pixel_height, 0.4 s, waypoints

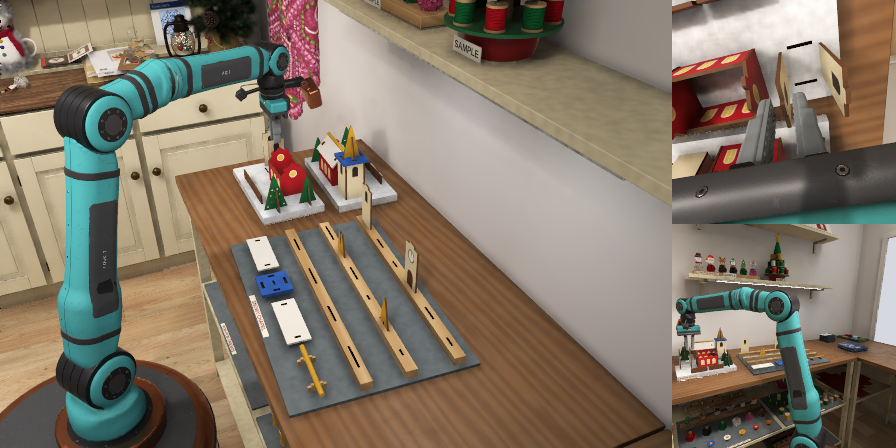R -184 755 1629, 0 100 0, -39 0 92, 17. Base. Camera 893, -1 54 84, 100 2 0

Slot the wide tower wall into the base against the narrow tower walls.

R284127182500525500503 B500500500
